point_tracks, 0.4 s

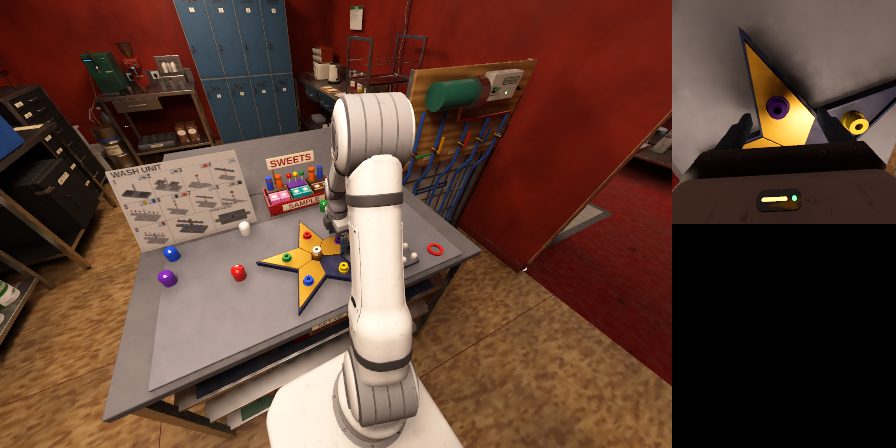R 4 57 817, 0 74 67, 41 62 -67, 94. Base. Camera 1529, 0 -74 -68
0: (336.2, 213.3, 0.736)
1: (330.1, 228.7, 0.856)
2: (342.9, 249.3, 0.779)
base: (0.000, 0.000, 0.000)

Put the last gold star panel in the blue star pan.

0: (350.8, 197.6, 0.780)
1: (341.5, 214.1, 0.899)
2: (357.9, 232.3, 0.824)
